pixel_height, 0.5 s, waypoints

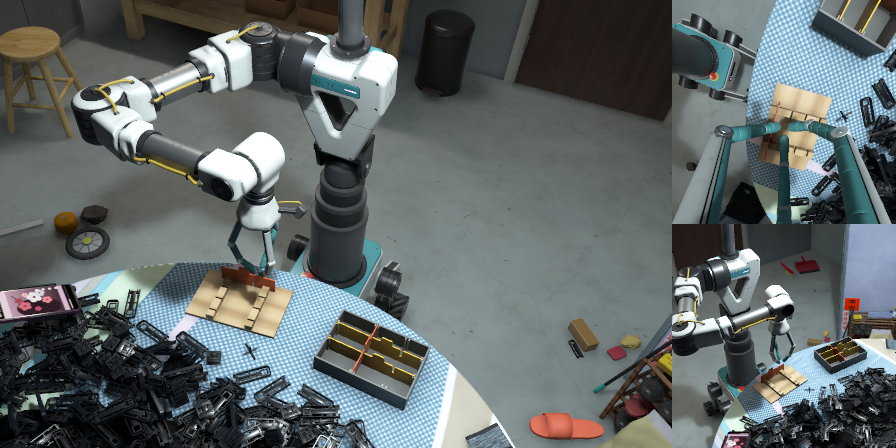R -94 1020 859, -1 100 -2, -51 -3 -86, 13, tips 0 -13 199, 11 7 199, -11 7 199. Base. Camera 1118, 5 71 70, 100 -7 0

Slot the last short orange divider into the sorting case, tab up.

R242260089502470499501t500500500i501500500m500500500 B500500500
